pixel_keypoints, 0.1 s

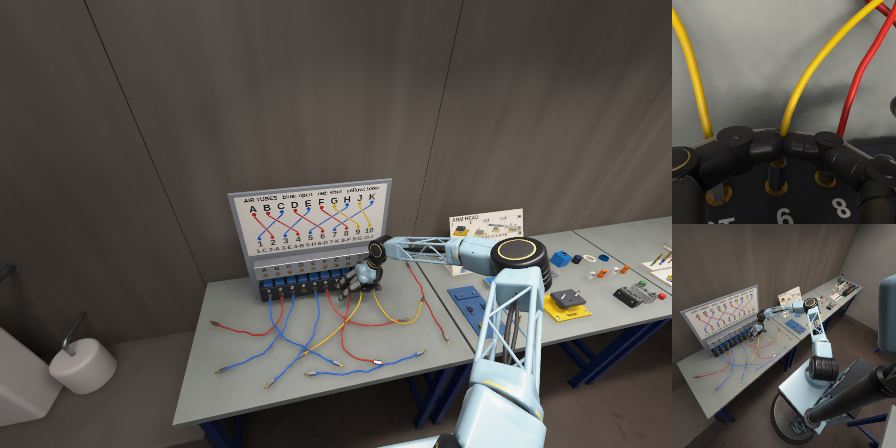R 108 302 1190, -26 76 59, -94 -6 -33, 0, tips 0 -11 157, 30 95 176, 0 6 159, -30 94 176. Base. Head -9 36. Camera 1004, 0 -81 -58

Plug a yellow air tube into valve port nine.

R531569509524594509520594509t500516490i500500500m500475483r500500500 B500500500 E499500
